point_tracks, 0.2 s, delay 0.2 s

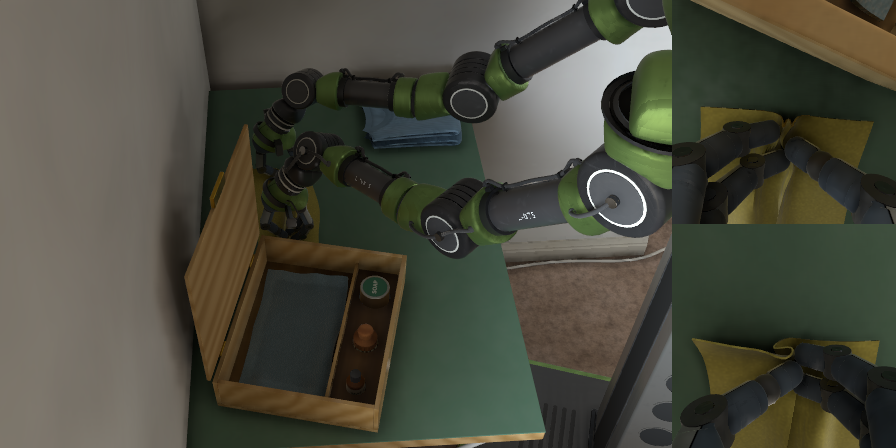R -126 -104 1876, 2 66 75, 95 -24 19, 0, tips 0 4 141, 12 16 145, -12 12 144. L -98 20 1764, 1 66 76, -99 9 -6, 0, tips 0 9 143, 12 -11 144, -12 -2 146. Base. Camera 1349, -1 -66 -75
0: (272.9, 133.8, 1.786)
1: (272.5, 175.9, 1.874)
2: (281.5, 173.8, 1.878)
3: (0.000, 0.004, 0.141)
4: (0.012, 0.016, 0.145)
5: (-0.012, 0.012, 0.144)
10: (283.7, 192.6, 1.674)
11: (282.2, 233.3, 1.764)
12: (292.0, 232.3, 1.765)
13: (0.000, 0.009, 0.143)
14: (0.012, -0.011, 0.144)
15: (-0.012, -0.002, 0.146)
base: (0.000, 0.000, 0.000)

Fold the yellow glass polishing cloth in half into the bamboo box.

0: (272.1, 126.2, 1.771)
1: (271.6, 169.1, 1.859)
2: (280.6, 167.0, 1.863)
3: (0.000, 0.011, 0.138)
4: (0.012, 0.007, 0.143)
5: (-0.012, 0.007, 0.143)
10: (282.7, 186.0, 1.659)
11: (281.4, 227.5, 1.748)
12: (291.3, 226.6, 1.750)
13: (0.000, -0.002, 0.139)
14: (0.012, -0.007, 0.143)
15: (-0.012, 0.010, 0.141)
